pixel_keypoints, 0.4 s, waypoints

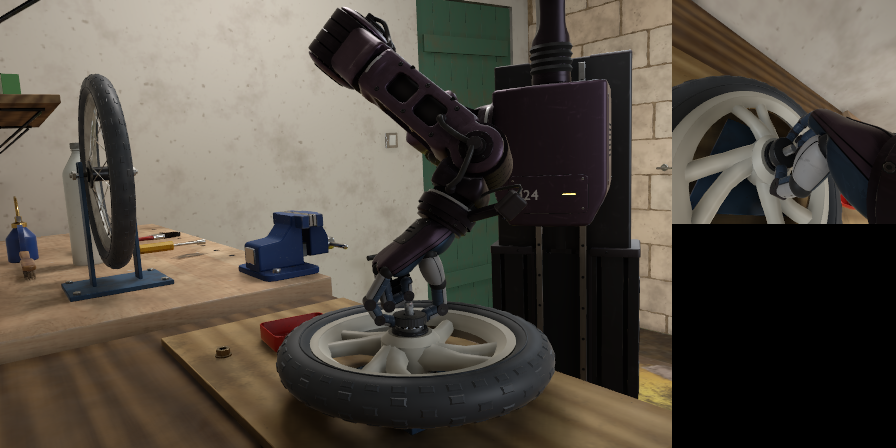R 79 111 591, 7 99 12, -98 9 -19, 17, tips 10 19 90, 14 59 90, 5 38 52, -8 35 47, -18 35 43. Base. Camera 278, -6 -99 -12

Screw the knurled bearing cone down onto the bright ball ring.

R567487501581651491562650512t508519493i503483493m500500500r500501499l500500500 B500500500
